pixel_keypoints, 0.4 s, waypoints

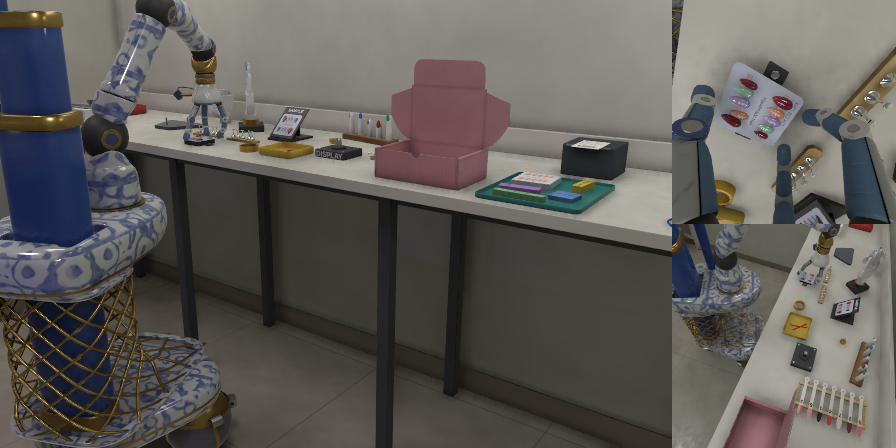R -392 -281 1970, 1 96 30, 61 -24 75, 86, tips 0 -89 144, 28 16 147, -27 16 147. Base. Camera 1153, -1 -95 -30

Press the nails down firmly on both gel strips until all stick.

R369296497358359496387352499t500500500i499500499m500499500
